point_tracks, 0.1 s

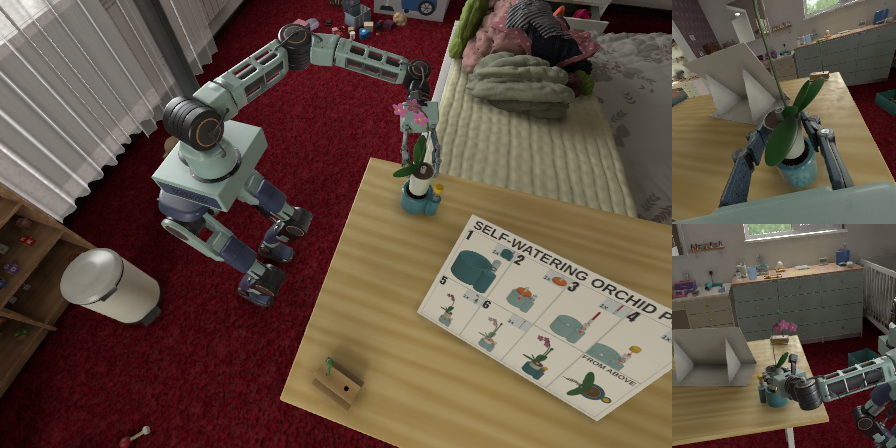R 225 -145 892, -1 97 -23, -100 0 5, 58. Base. Camera 852, -5 -49 -87
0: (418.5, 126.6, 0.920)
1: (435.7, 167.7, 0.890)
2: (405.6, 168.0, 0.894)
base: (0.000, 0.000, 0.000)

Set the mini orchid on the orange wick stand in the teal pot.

0: (417.8, 129.6, 0.930)
1: (434.3, 170.5, 0.900)
2: (405.5, 170.7, 0.904)
